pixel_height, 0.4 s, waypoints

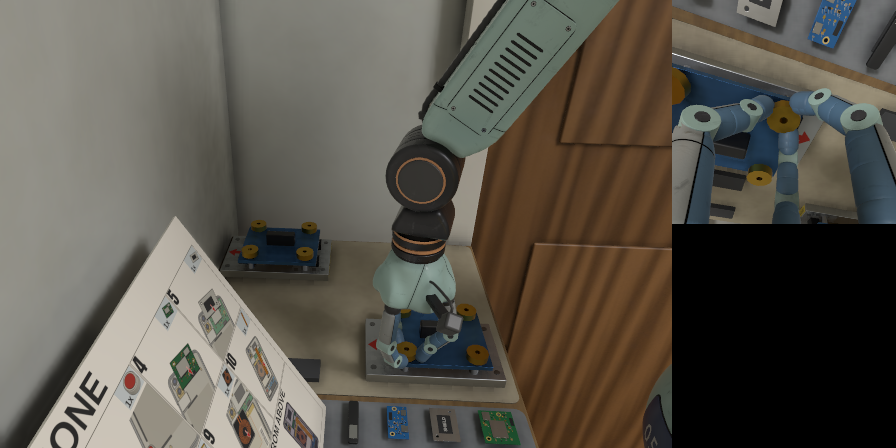R 99 470 497, 1 100 0, -97 1 24, 20, tips 0 -18 146, 16 5 146, -14 13 146. Base. Camera 519, 1 50 86, 100 -2 0

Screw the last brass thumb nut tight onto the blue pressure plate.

R405347050500501500509t500494501i505503501m495503500 B500500500
